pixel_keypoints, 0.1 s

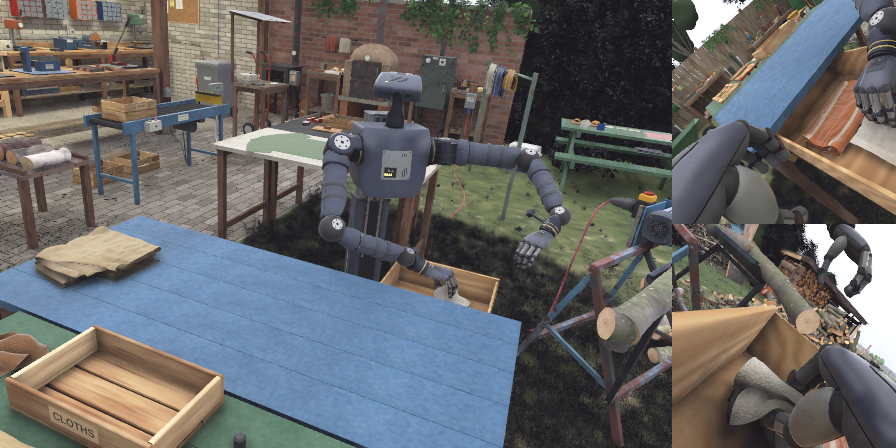R 434 260 1877, 39 89 25, 89 -30 -34, 5, tips 22 30 125, 22 52 126, 5 47 124, -12 47 122, -27 49 109. L 665 140 1762, -29 93 22, 75 8 66, 52, tips 15 -13 124, 21 -80 125, 4 -81 125, -12 -81 122, -28 -83 109. Base. Camera 1621, 9 -92 -38

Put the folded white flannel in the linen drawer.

R601561502609601501612601503t500547475i496472485m500490494r500501500l500501500 L696510500690557502678556498t500501500i500500500m500500500r500500500 B500500500
